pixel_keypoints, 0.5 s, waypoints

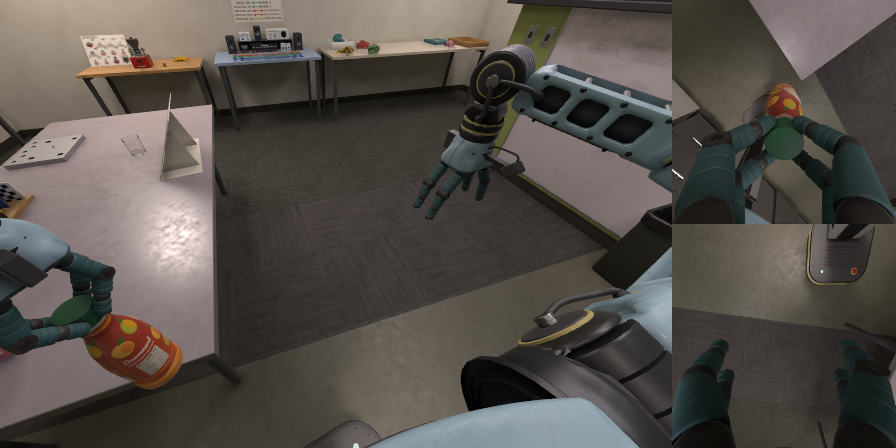R 234 -52 493, 0 71 70, -90 30 -31, 112, tips 19 -66 131, 19 66 131, -19 66 131, -19 -66 131. L -308 107 287, 0 71 70, 28 -67 68, 16, tips 19 16 130, 19 -16 130, -19 -13 129, -19 12 130. Base. Camera 1425, 0 -71 -71

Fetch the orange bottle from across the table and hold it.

R635378501 L140534496250619480233643516t499475487i504537473m505527485r504472484 B464514483
